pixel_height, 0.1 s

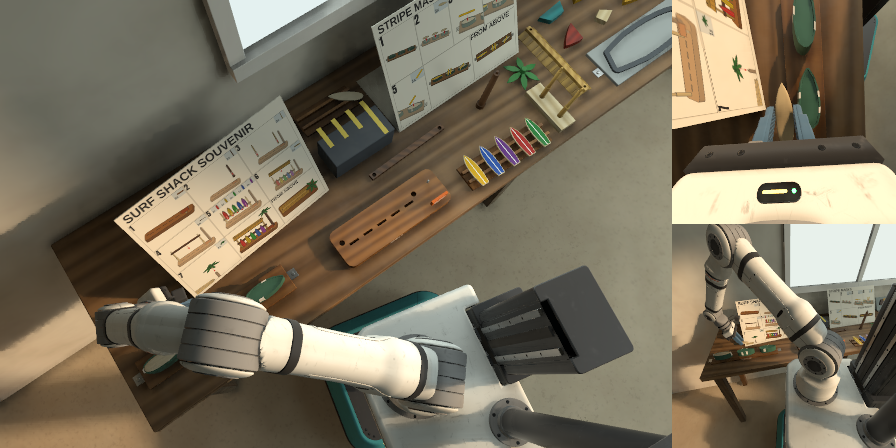R -324 1103 142, 33 91 24, 58 0 -82, 26. Base. Camera 1184, -1 96 30, 100 1 0

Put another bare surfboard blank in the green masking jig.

R203315076500500500497 B500500500
